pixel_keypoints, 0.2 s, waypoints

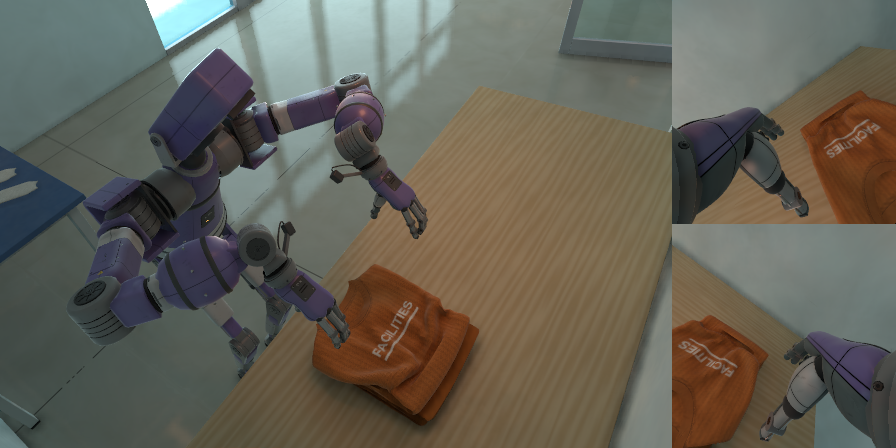R -30 195 954, 10 67 74, 82 36 -44, 96, tips 15 -11 123, 21 104 125, 4 105 125, -13 105 121. L 139 -1 1105, 11 66 74, -82 -36 45, 96, tips 15 11 123, 21 -104 125, 4 -105 125, -12 -106 122. Base. Camera 1134, -10 -66 -74

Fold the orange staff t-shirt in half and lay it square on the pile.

R481596501469629499511664504t500509502i500493501m500496500r500495500 L560449499542492497581516501t500492501i500507501m500504500r500505500 B500500500
